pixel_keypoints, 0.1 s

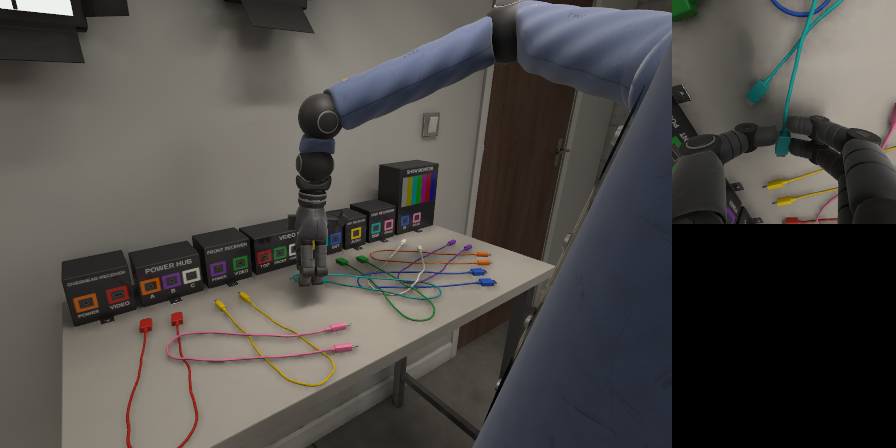R -69 126 827, -10 95 30, 31 32 -90, 8, tips 0 -17 158, 15 11 159, -15 16 160. Base. Camera 423, 0 -95 -33

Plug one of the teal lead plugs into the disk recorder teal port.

R474522511469591505472598514t500511495i500493496m500492496
